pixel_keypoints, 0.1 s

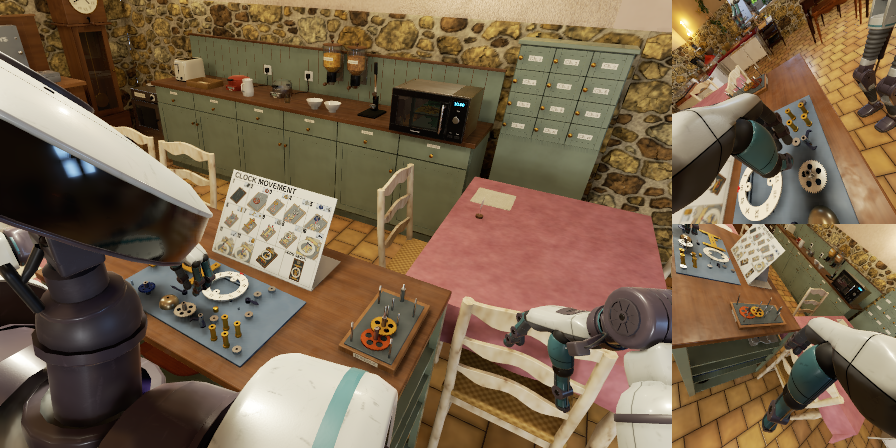R 364 261 743, -3 87 50, -21 -50 84, 119, tips 21 -14 152, 30 130 154, 6 130 155. L -391 168 1116, -3 86 51, -94 -20 28, 15, tips 21 -40 153, 34 -76 155, 9 -75 154. Base. Camera 837, 3 -86 -50

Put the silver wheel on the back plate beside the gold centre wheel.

R718638501723761500676670500t500500500i500500500 L340548516341598516354603515t500500500i500500500m500499499 B500500500
